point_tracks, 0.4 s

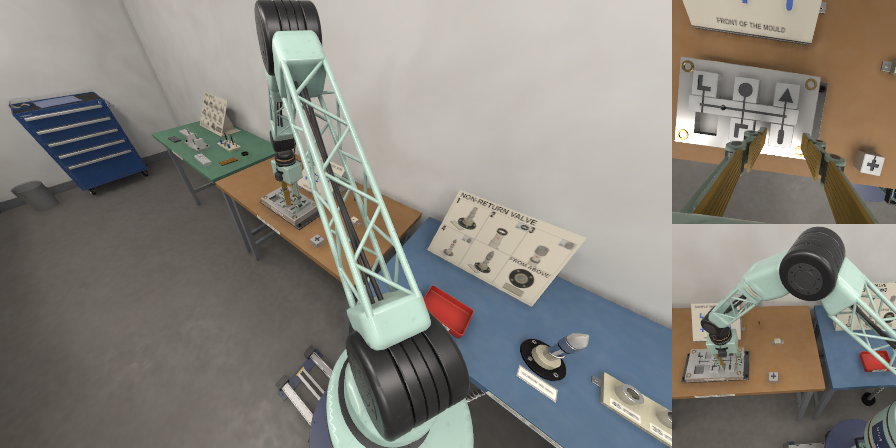R -221 -100 1162, 0 73 69, 75 46 -48, 68. Camera 819, 0 -73 -69
0: (288.7, 183.7, 1.079)
1: (286.4, 199.9, 1.183)
2: (297.7, 207.1, 1.141)

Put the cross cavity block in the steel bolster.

0: (299.2, 191.9, 1.011)
1: (295.9, 208.4, 1.115)
2: (308.0, 216.5, 1.072)
